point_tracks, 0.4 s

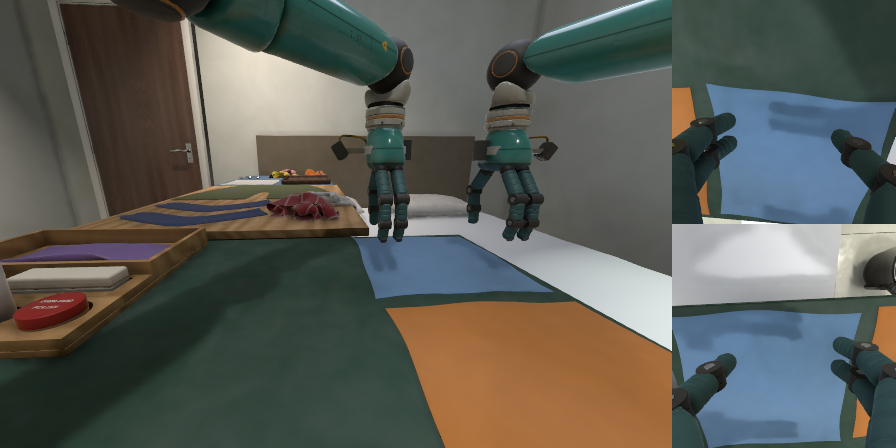R 267 -3 432, 0 97 23, 9 23 -97, 88, tips 0 -53 145, 12 52 147, -12 52 147. L 76 -1 423, 0 98 22, -9 -22 97, 88, tips 0 53 146, 12 -52 147, -12 -52 147. Base. Head 0 15. Camera 984, 0 -97 -26
0: (502.3, 147.6, 0.405)
1: (472.4, 214.9, 0.485)
2: (516.5, 229.1, 0.380)
3: (0.000, -0.053, 0.145)
4: (0.012, 0.052, 0.147)
5: (-0.012, 0.052, 0.147)
10: (383.0, 147.2, 0.397)
11: (372.8, 216.0, 0.476)
12: (389.9, 230.0, 0.371)
13: (0.000, 0.053, 0.146)
14: (0.012, -0.052, 0.147)
15: (-0.012, -0.052, 0.147)
base: (0.000, 0.000, 0.000)
head: (-0.001, 0.262)

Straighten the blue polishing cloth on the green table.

0: (500.7, 169.9, 0.413)
1: (471.5, 232.3, 0.493)
2: (514.5, 251.0, 0.388)
5: (-0.012, 0.052, 0.146)
10: (386.0, 169.8, 0.407)
11: (375.6, 233.5, 0.486)
12: (392.9, 252.1, 0.381)
